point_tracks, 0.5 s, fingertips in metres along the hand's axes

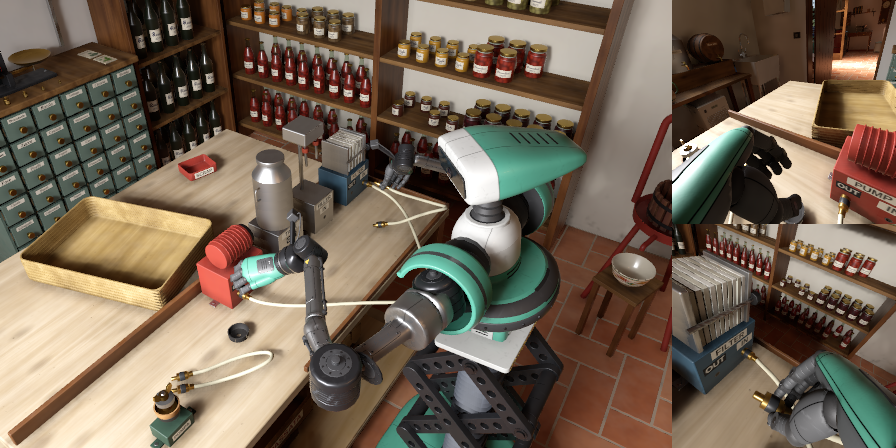R 165 -133 1882, -34 67 66, 37 -55 75, 13, tips 16 31 125, 21 60 127, 3 57 126, -12 55 122, -28 52 109. L -212 129 1418, -28 38 88, 94 -7 33, 32, tips 15 -23 125, 21 -70 125, 4 -70 125, -12 -70 122, -27 -73 109. Base. Camera 1192, 0 -79 -61
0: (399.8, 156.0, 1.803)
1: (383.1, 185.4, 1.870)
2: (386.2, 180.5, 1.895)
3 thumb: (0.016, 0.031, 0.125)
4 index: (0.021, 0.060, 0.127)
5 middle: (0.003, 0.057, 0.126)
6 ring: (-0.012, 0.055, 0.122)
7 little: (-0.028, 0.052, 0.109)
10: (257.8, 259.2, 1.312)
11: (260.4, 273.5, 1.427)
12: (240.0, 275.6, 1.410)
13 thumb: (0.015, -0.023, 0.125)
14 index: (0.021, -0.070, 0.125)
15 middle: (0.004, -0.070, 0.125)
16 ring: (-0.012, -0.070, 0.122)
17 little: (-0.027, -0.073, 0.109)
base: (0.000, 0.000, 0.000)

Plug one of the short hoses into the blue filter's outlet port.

0: (382.5, 167.3, 1.882)
1: (372.9, 195.8, 1.957)
2: (375.7, 193.0, 1.970)
3 thumb: (0.017, 0.060, 0.114)
4 index: (0.020, 0.040, 0.119)
5 middle: (0.004, 0.049, 0.122)
6 ring: (-0.012, 0.052, 0.121)
10: (257.8, 259.2, 1.312)
11: (260.6, 273.5, 1.427)
12: (239.9, 275.6, 1.410)
15 middle: (0.004, -0.071, 0.125)
